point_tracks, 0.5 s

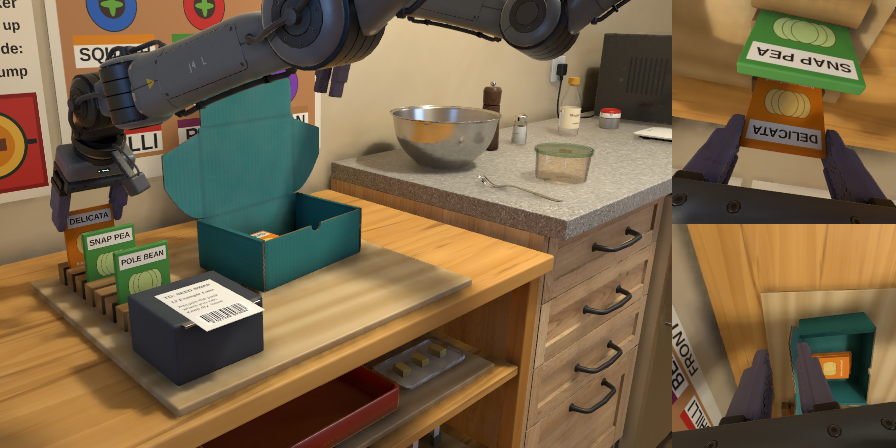R -13 -249 1172, -21 93 29, 75 34 -56, 26. L -370 -15 952, -35 70 62, -74 21 -64, 74. Base. Camera 406, 1 -95 -31
0: (341.5, 20.2, 1.136)
1: (318.4, 84.5, 1.184)
2: (337.2, 90.2, 1.159)
10: (96.1, 150.8, 0.877)
11: (55.0, 219.5, 0.922)
12: (117.1, 206.9, 0.982)
base: (0.000, 0.000, 0.000)

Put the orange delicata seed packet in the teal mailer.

0: (341.4, 20.3, 1.136)
1: (318.4, 84.7, 1.184)
2: (337.1, 90.3, 1.159)
10: (97.0, 79.0, 0.833)
11: (54.0, 154.6, 0.878)
12: (117.4, 145.9, 0.937)
